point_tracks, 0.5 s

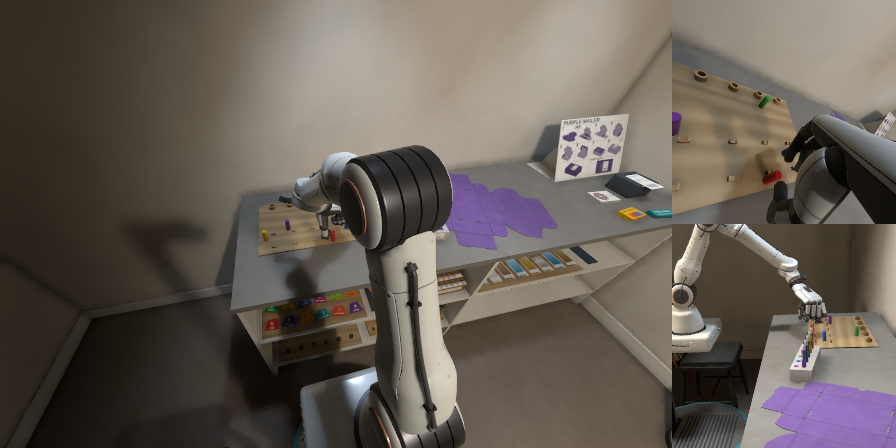R -11 23 922, 8 74 66, 44 -63 65, 21, tips 24 37 154, 24 97 156, 9 62 106, -14 57 94, -30 56 85. Base. Camera 1519, 0 -72 -69
0: (328.9, 203.8, 0.842)
1: (329.7, 232.5, 0.909)
2: (334.5, 225.5, 0.935)
3: (0.024, 0.037, 0.154)
4: (0.024, 0.097, 0.156)
5: (0.009, 0.062, 0.106)
6: (-0.014, 0.057, 0.094)
7: (-0.030, 0.056, 0.085)
base: (0.000, 0.000, 0.000)

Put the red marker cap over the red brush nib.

0: (330.0, 205.9, 0.853)
1: (330.9, 233.5, 0.921)
2: (334.8, 227.9, 0.943)
3: (0.024, 0.042, 0.154)
4: (0.024, 0.092, 0.156)
5: (0.009, 0.062, 0.105)
6: (-0.014, 0.057, 0.093)
